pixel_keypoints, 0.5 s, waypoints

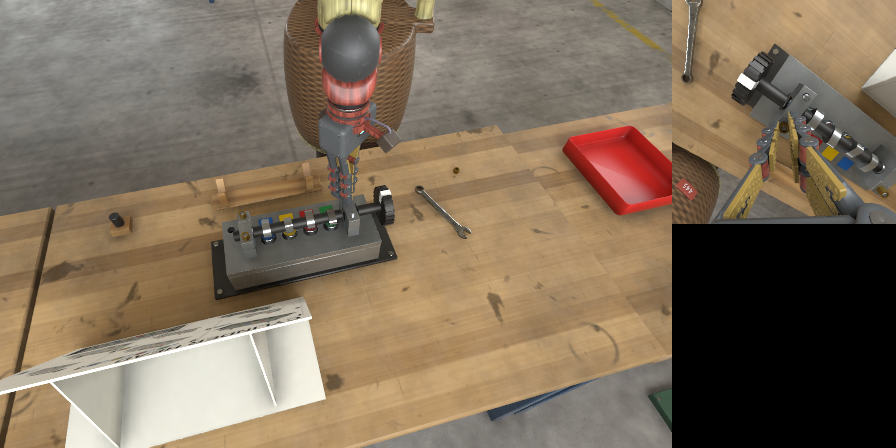R 19 -68 732, 0 59 81, -61 64 -47, 12. Base. Camera 705, -1 -58 -82

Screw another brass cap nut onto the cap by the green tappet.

R510374501521443494497447509 B500500500
